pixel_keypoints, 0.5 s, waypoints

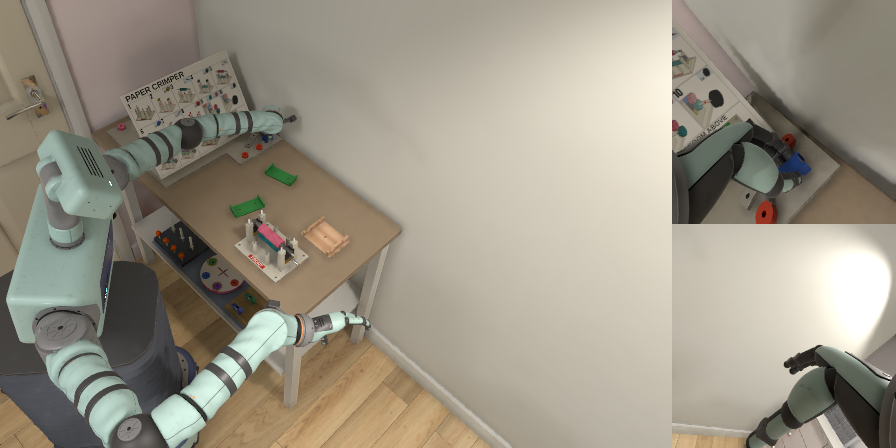R 19 233 1165, 38 47 80, 89 -44 -16, 81, tips 13 -10 103, 18 89 104, 3 90 105. L -247 -314 1940, 7 52 85, 63 64 -44, 15, tips 13 -27 104, 20 -55 105, 5 -54 105. Base. Camera 1363, 9 -62 -78

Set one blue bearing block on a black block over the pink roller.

R486632500487674499528647500i500500500 L425332475434371477431365474t501488496i499507498m500508497 B500499499
